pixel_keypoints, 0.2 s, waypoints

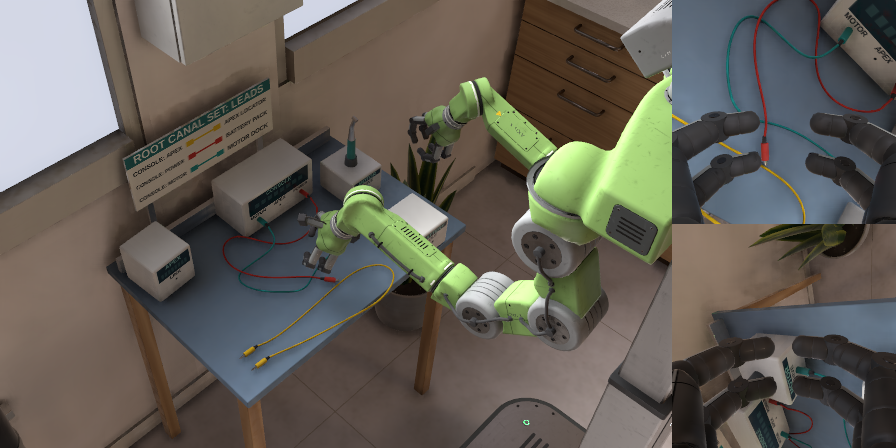R 210 -195 1959, -40 33 86, 45 88 -13, 12, tips 18 -14 131, 18 14 131, -18 14 131, -18 -14 130. L -47 55 1775, -40 33 86, 17 -89 42, 36, tips 18 26 131, 18 -26 131, -18 -26 131, -18 26 131. Base. Camera 1445, 0 -69 -73

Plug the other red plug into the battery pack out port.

R608350500580371501588392500i500500500m500501501r500500501 L497508505481520506476557503t500500500i500500500m500500500r500500500 B500500500
